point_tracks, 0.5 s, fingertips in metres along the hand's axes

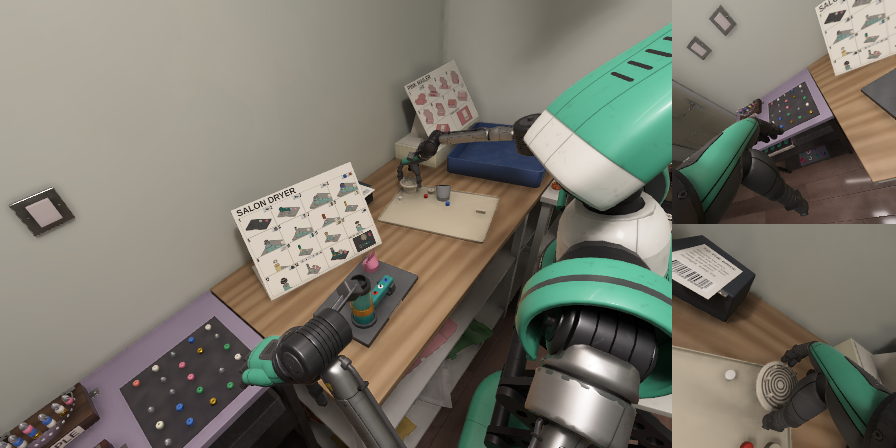R 301 -177 1418, 14 79 59, -61 -40 68, 83, tips 15 -2 125, 24 95 126, 7 96 126, -10 40 66, -21 39 60. L -73 254 557, 15 79 59, 84 21 -49, 96, tips 15 12 123, 21 -106 124, 4 -106 125, -13 -107 122, -28 -104 102. Base. Camera 799, -15 -79 -59
0: (408.5, 152.8, 1.347)
1: (418.7, 183.7, 1.383)
2: (399.7, 175.7, 1.454)
3 thumb: (0.015, -0.002, 0.125)
4 index: (0.024, 0.095, 0.126)
5 middle: (0.007, 0.096, 0.126)
6 ring: (-0.010, 0.040, 0.066)
7 little: (-0.021, 0.039, 0.060)
10: (270.5, 336.5, 0.486)
11: (319.4, 398.0, 0.529)
12: (262.8, 366.3, 0.586)
13 thumb: (0.015, 0.012, 0.123)
14 index: (0.021, -0.106, 0.124)
15 middle: (0.004, -0.106, 0.125)
16 ring: (-0.013, -0.107, 0.122)
17 little: (-0.028, -0.104, 0.102)
base: (0.000, 0.000, 0.000)

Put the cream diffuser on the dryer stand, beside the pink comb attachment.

0: (408.5, 152.8, 1.347)
1: (418.1, 183.4, 1.386)
2: (400.3, 176.0, 1.451)
3 thumb: (0.015, 0.002, 0.125)
4 index: (0.024, 0.093, 0.126)
5 middle: (0.007, 0.092, 0.125)
10: (270.4, 336.6, 0.486)
11: (319.4, 398.1, 0.529)
12: (262.7, 366.3, 0.586)
